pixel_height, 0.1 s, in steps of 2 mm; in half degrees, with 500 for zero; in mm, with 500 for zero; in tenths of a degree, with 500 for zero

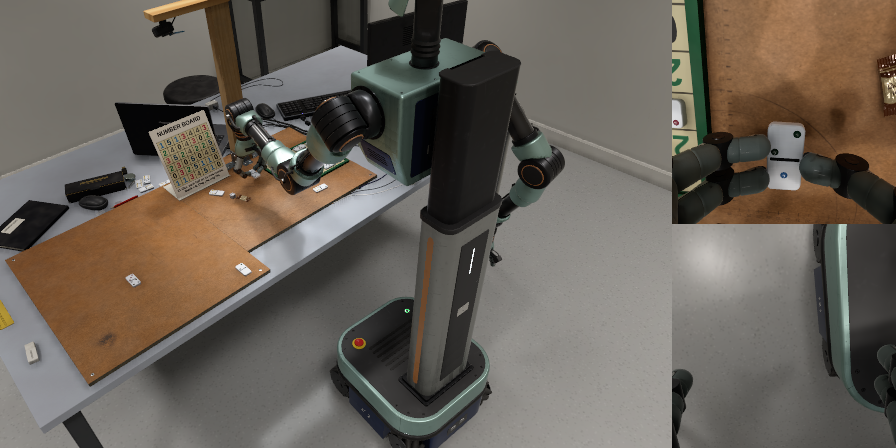R 461 1347 1333, 0 100 0, -84 0 -55, 126, tips 0 -75 146, 12 74 147, -12 74 147. L -304 1005 1474, 5 100 4, -73 6 -68, 18, tips 0 18 129, 12 -16 131, -12 -16 131. Base. Camera 1793, -2 64 77, 100 3 0

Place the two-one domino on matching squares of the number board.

R477270223500500500500 L262165394501500500485t500496498i500503499m500503499 B500500500
